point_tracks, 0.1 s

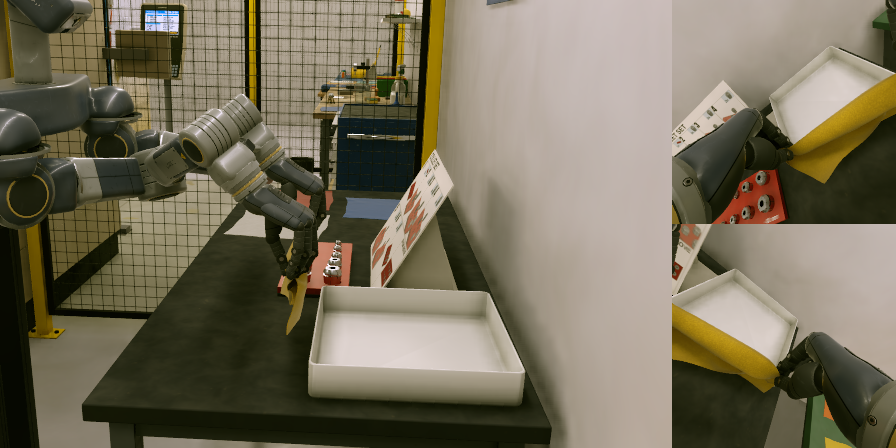R -68 68 1093, 2 96 26, 100 -1 -5, 0, tips 14 37 125, 22 50 126, 7 53 126, -13 47 122, -28 49 110. L -59 12 1290, 2 96 27, -100 1 5, 0, tips 15 -41 125, 21 -52 126, 3 -51 125, -12 -47 122, -28 -49 109. Base. Camera 554, 2 -96 -27
0: (288.3, 191.3, 1.062)
1: (285.0, 266.2, 1.094)
2: (297.7, 266.2, 1.093)
3: (0.014, 0.037, 0.125)
4: (0.022, 0.050, 0.126)
5: (0.007, 0.053, 0.126)
6: (-0.013, 0.047, 0.122)
7: (-0.028, 0.049, 0.110)
10: (300.8, 165.7, 1.258)
11: (297.8, 229.8, 1.291)
12: (308.6, 229.7, 1.290)
13: (0.015, -0.041, 0.125)
14: (0.021, -0.052, 0.126)
15: (0.003, -0.051, 0.125)
16: (-0.012, -0.047, 0.122)
17: (-0.028, -0.049, 0.109)
base: (0.000, 0.000, 0.000)

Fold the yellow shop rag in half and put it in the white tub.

0: (288.4, 191.2, 1.062)
1: (285.1, 266.2, 1.094)
2: (297.8, 266.1, 1.093)
3: (0.020, 0.077, 0.103)
4: (0.018, 0.027, 0.114)
5: (0.005, 0.040, 0.120)
6: (-0.013, 0.048, 0.122)
7: (-0.028, 0.050, 0.110)
10: (300.6, 165.6, 1.258)
11: (298.0, 229.6, 1.291)
12: (308.8, 229.5, 1.290)
13: (0.021, -0.083, 0.101)
14: (0.019, -0.027, 0.114)
15: (0.005, -0.040, 0.119)
16: (-0.012, -0.047, 0.121)
